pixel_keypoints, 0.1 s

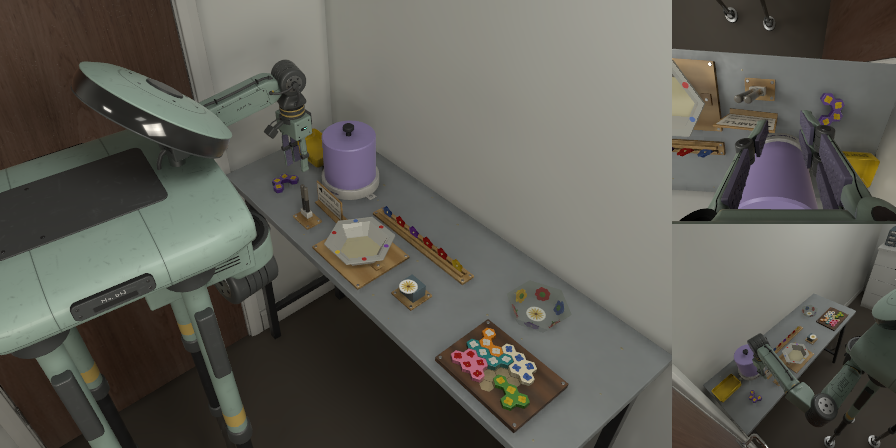R -100 -168 1642, 5 74 67, -65 -48 59, 40. Base. Camera 1131, -5 -74 -67

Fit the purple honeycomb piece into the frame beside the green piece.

R448339525459402525446389524 B500500500
